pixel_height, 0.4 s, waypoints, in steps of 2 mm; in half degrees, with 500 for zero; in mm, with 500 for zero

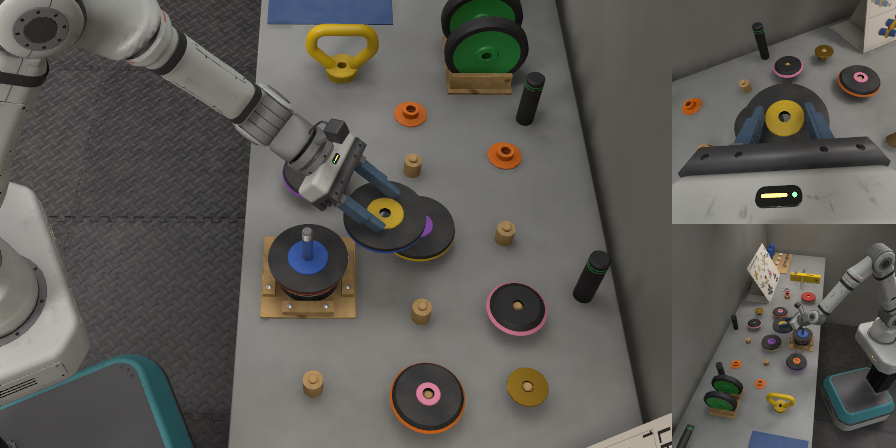R 74 1023 718, 77 56 -30, -37 1 -93, 54. Camera 2041, 0 83 56, 100 0 0

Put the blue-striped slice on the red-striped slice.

R312211520500507499490
